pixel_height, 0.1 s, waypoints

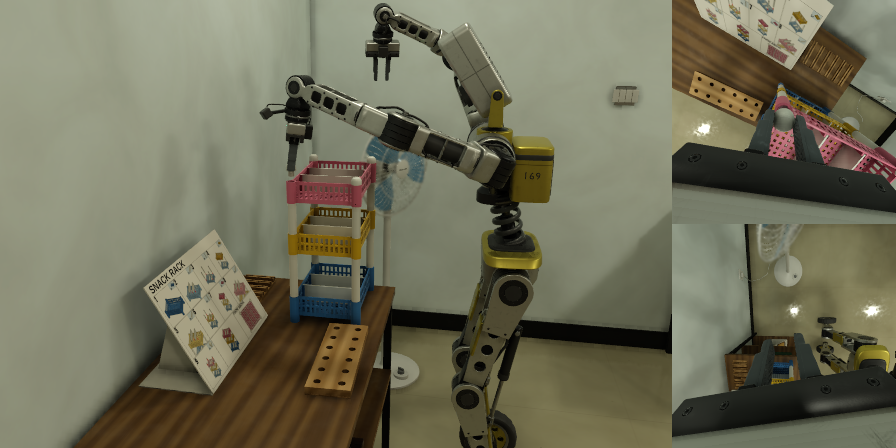R 153 225 2267, -1 98 20, 100 0 2, 27. L -124 401 1714, -15 99 -1, -7 0 100, 26. Base. Camera 867, 0 32 95, 100 1 0

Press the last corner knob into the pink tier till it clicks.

R380076642500500500500 L290164466500500500490 B500500500
